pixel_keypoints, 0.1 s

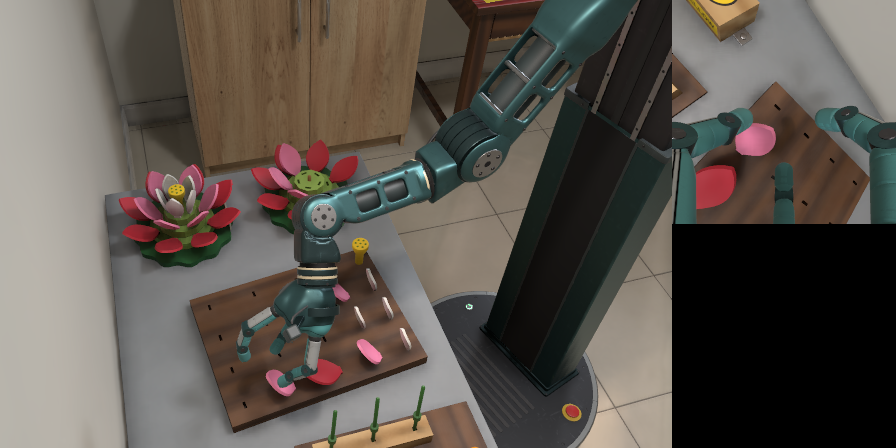R -103 211 1068, -52 76 40, -61 -65 45, 62, tips 0 -40 153, 35 20 152, -34 19 153. Base. Camera 1057, 3 -68 -74

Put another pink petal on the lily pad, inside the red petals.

R472621503450734501418672503t500500500i500500500m500500500 B500500500
